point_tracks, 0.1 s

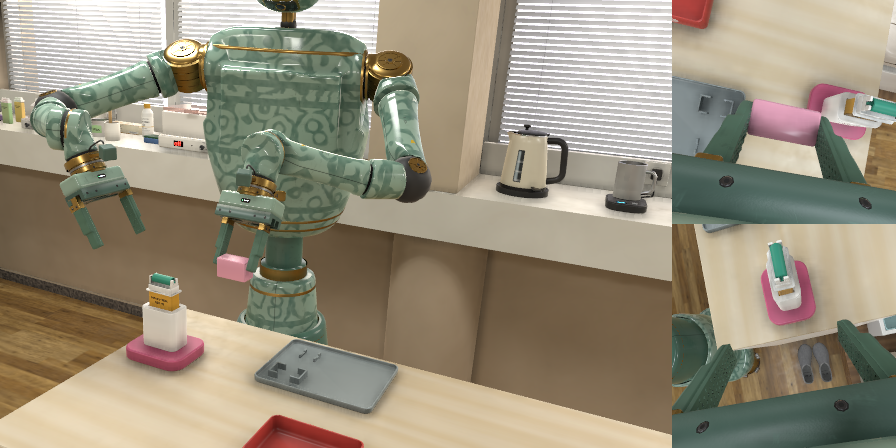R -402 18 1089, 41 91 6, -41 24 -88, 97. L -177 66 1040, -24 95 -19, -92 -16 37, 57. Base. Camera 563, 6 -96 -28
0: (89.1, 173.2, 1.082)
1: (139.2, 225.3, 1.140)
2: (92.8, 241.2, 1.037)
10: (252.8, 196.5, 1.064)
11: (216.2, 256.8, 1.055)
12: (253.6, 264.7, 1.026)
base: (0.000, 0.000, 0.000)

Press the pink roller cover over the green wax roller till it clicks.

0: (73.1, 166.8, 1.101)
1: (124.6, 218.0, 1.164)
2: (73.8, 234.1, 1.053)
10: (227.5, 189.4, 1.077)
11: (193.3, 249.3, 1.066)
12: (224.9, 256.0, 1.042)
